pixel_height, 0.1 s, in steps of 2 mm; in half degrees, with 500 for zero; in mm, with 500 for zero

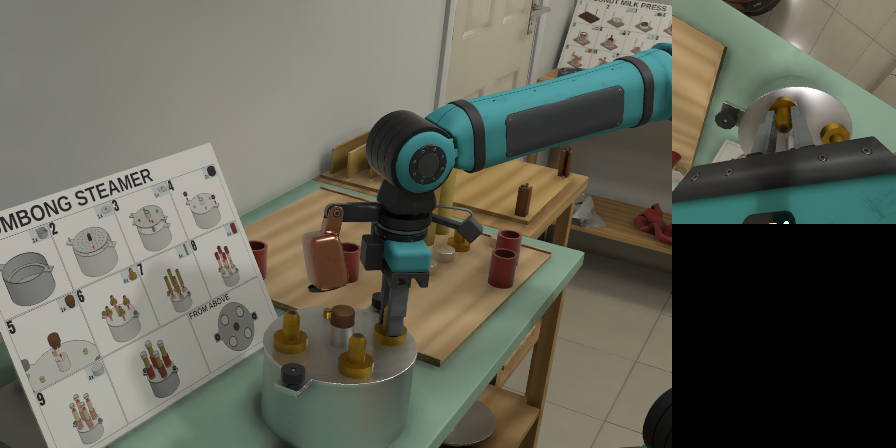R 111 564 1038, 0 100 0, 20 0 -98, 20. Camera 1514, 3 39 92, 100 -7 0

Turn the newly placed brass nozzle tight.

R391323473500567500480
